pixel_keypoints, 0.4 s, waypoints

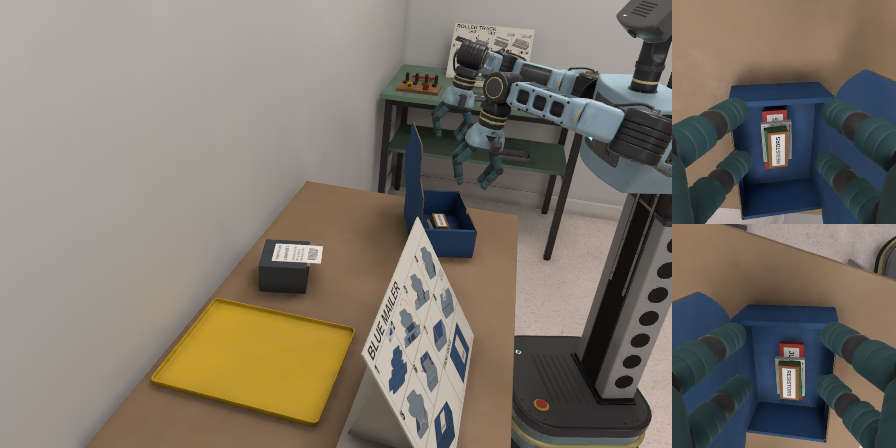R 319 -261 1608, -20 85 48, 98 17 10, 42, tips 19 -29 131, 19 29 131, -19 29 131, -19 -29 131. L 320 -108 1332, -20 85 48, -98 -18 -10, 42, tips 19 29 131, 19 -29 131, -19 -29 131, -19 29 132. Base. Camera 795, 4 -87 -49

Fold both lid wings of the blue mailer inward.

R587309496564366495585372496t500500500i500499500m500499500r500500500 L604363513577429512599435512t500500501i500500500m500500500r500500500 B500500500
